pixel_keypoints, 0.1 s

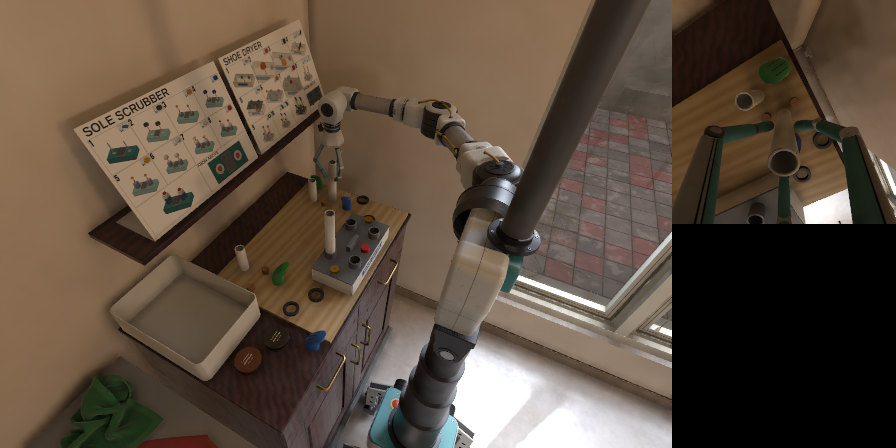R -15 -190 1463, 0 72 69, 100 -3 3, 36, tips 0 -24 200, 22 13 200, -21 13 200. Base. Camera 1019, 0 -72 -69

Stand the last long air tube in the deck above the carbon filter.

R495388501490428501501427501t500503500i497498500m502498500 B500500500
